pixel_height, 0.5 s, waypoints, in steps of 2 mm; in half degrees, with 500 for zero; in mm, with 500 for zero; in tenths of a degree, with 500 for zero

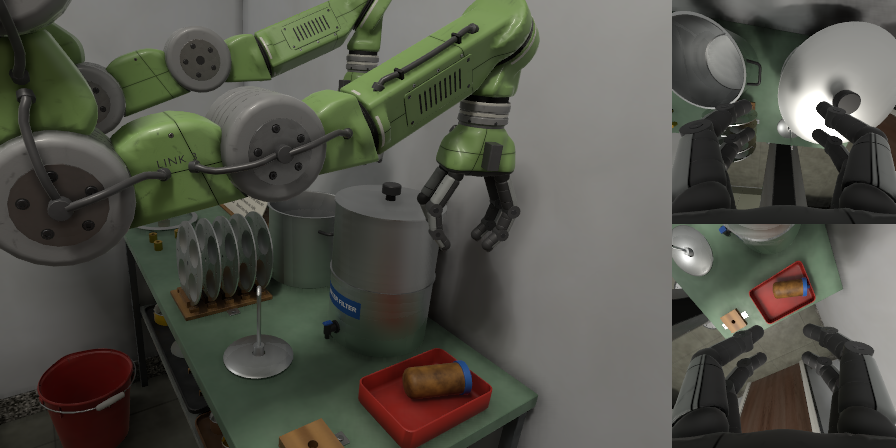R 186 223 565, 0 100 0, 99 0 11, 43, tips 18 -30 146, 18 29 147, -18 30 147, -18 -30 147. L 51 183 874, 1 100 0, 64 -1 -77, 72, tips 18 44 147, 18 -44 146, -18 -44 146, -18 44 147. Base. Camera 1319, 2 36 93, 100 -6 0

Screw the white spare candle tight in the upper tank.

R462235548t500500500i500500500m500500500r500500500 L350149569501499501501t500500500i500500500m500500500r500501500 B500500500
